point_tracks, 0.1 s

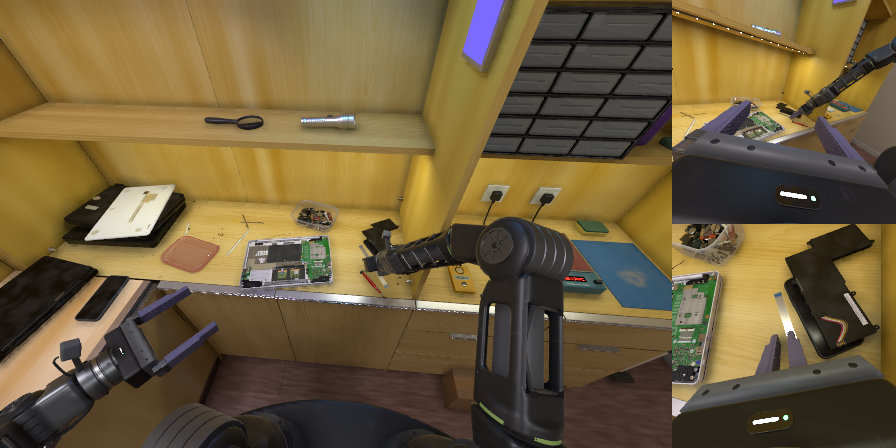R 125 144 945, -19 18 96, 96 -19 22, 14. L -298 185 546, 67 -47 58, 74 48 -47, 110. Camera 780, 0 -72 -70
0: (380.3, 260.5, 0.829)
1: (364.4, 262.9, 0.941)
2: (372.9, 260.9, 0.949)
10: (132.7, 351.5, 0.477)
11: (211.5, 329.7, 0.516)
12: (182.0, 290.6, 0.577)

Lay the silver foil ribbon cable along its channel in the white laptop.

0: (381.3, 262.9, 0.821)
1: (364.6, 265.4, 0.932)
2: (374.0, 263.2, 0.940)
10: (132.8, 351.3, 0.477)
11: (211.5, 329.6, 0.516)
12: (182.0, 290.5, 0.577)
